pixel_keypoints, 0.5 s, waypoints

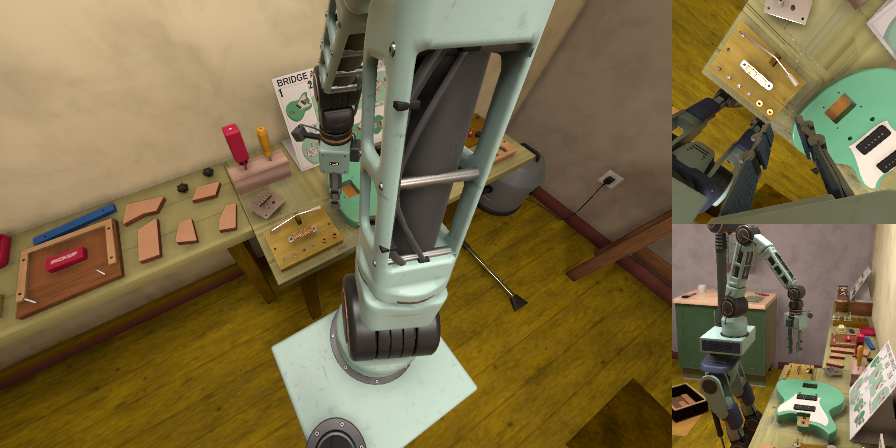R 0 -75 670, 0 55 83, 7 -83 55, 38. Base. Camera 668, 0 -55 -83

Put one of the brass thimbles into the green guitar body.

R496458586501509581493489567
